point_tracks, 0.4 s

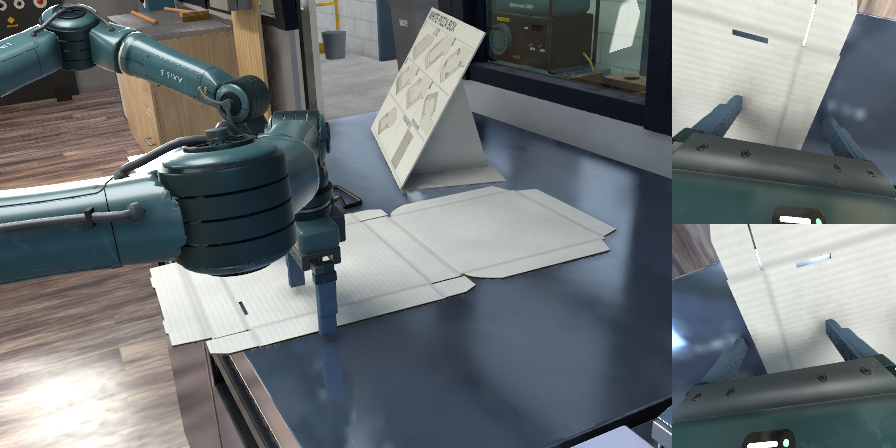R -31 93 859, 5 90 44, -35 -39 85, 110. L -114 16 1066, 9 94 34, -34 -29 89, 110. Camera 1339, -7 -92 -39
0: (302.9, 210.1, 0.806)
1: (327.9, 325.5, 0.803)
2: (294.4, 274.3, 0.914)
10: (250.5, 158.0, 1.025)
11: (251.0, 221.3, 1.124)
12: (272.0, 247.4, 1.008)

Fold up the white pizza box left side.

0: (305.5, 224.1, 0.814)
1: (330.7, 338.3, 0.811)
2: (297.2, 286.0, 0.922)
10: (252.5, 169.1, 1.032)
11: (253.1, 231.1, 1.132)
12: (274.2, 258.1, 1.015)
